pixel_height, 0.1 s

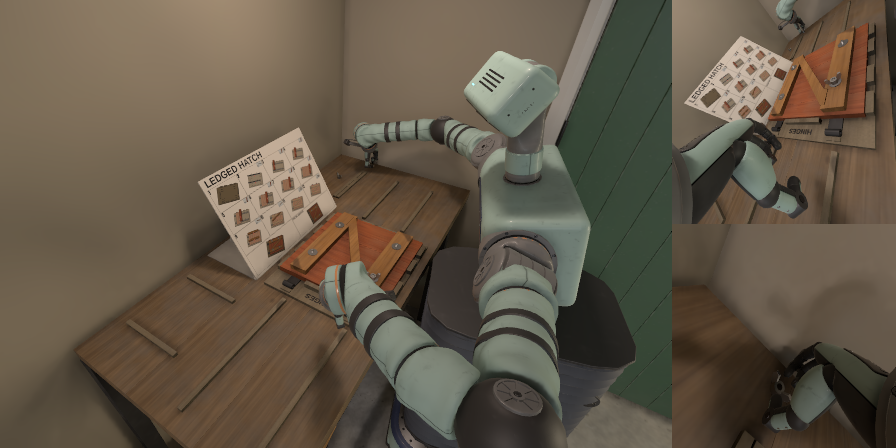R 155 704 1352, 0 100 0, 53 0 84, 17, tips 14 18 90, 14 60 92, 5 37 63. L 1 591 480, 0 100 0, 38 0 -93, 27, tips 13 -12 91, 13 -67 91, 6 -37 62. Base. Camera 713, 1 60 80, 100 -1 0

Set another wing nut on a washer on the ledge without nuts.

R369167000500500500501t500500500i500500500m499500500 L332312122500500500499t501500500i500500500m500500500 B500500500
